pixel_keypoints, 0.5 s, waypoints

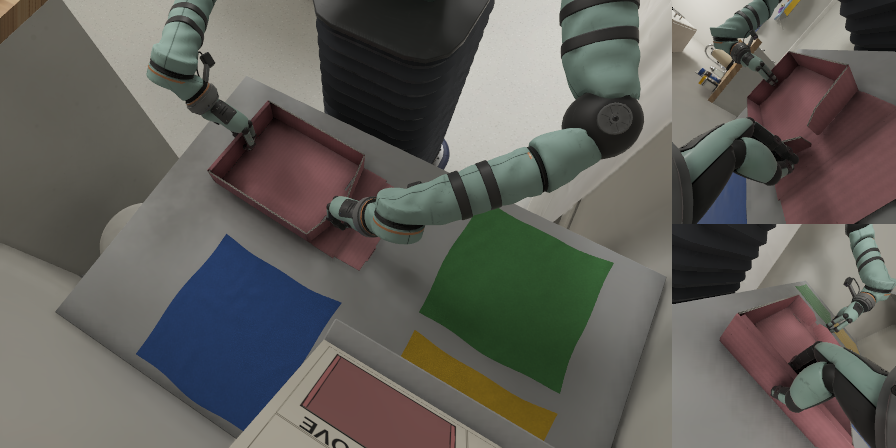R -196 -179 904, 3 37 93, 86 46 -21, 3, tips 12 34 102, 16 50 105, 2 49 105. L 20 -3 810, 3 36 93, 88 43 -20, 0, tips 10 -38 102, 19 -41 105, 3 -42 106. Base. Camera 1598, -3 -36 -93

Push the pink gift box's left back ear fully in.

R393322502404371501411377502t503528484i501479490m502487493 L486433518495480515484471516t500500499i499501499m500502499 B500500500
